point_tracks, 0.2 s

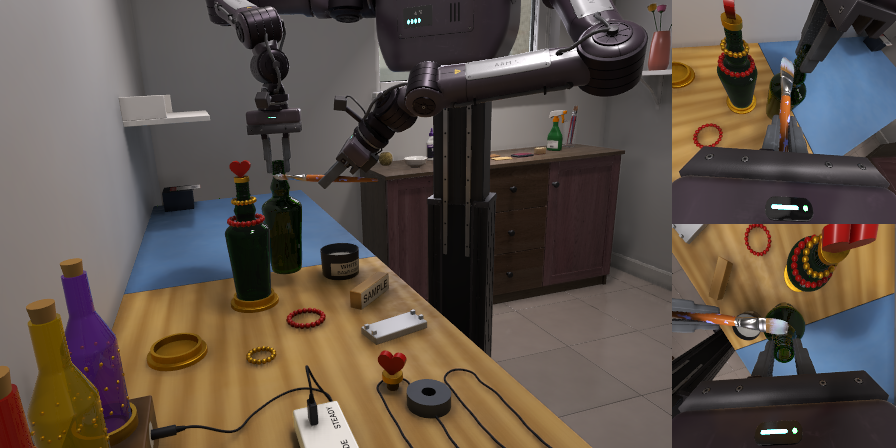R -125 -124 1067, 6 96 27, -100 5 2, 26. L -20 -92 1026, -64 59 49, 22 -47 85, 10. Base. Camera 429, -6 -96 -27
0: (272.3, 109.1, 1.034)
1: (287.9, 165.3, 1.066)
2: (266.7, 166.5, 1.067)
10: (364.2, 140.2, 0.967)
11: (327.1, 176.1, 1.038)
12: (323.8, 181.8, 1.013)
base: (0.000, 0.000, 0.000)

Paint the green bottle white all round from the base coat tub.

0: (272.0, 108.1, 1.033)
1: (281.5, 164.4, 1.069)
2: (272.7, 165.5, 1.061)
10: (363.9, 140.3, 0.967)
11: (326.6, 177.2, 1.035)
12: (324.3, 181.0, 1.018)
